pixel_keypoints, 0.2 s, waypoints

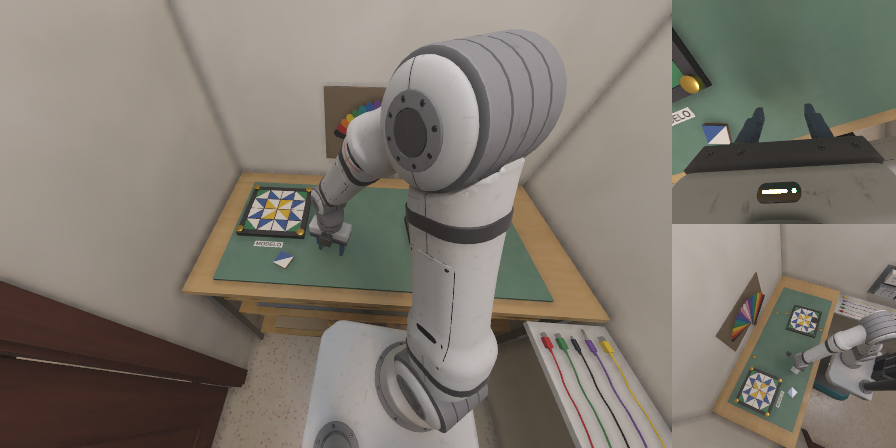R -14 77 704, 1 62 79, 94 27 -22, 58. Base. Camera 672, 0 -62 -78

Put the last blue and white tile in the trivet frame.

R473501498466530500488542497 B500500500
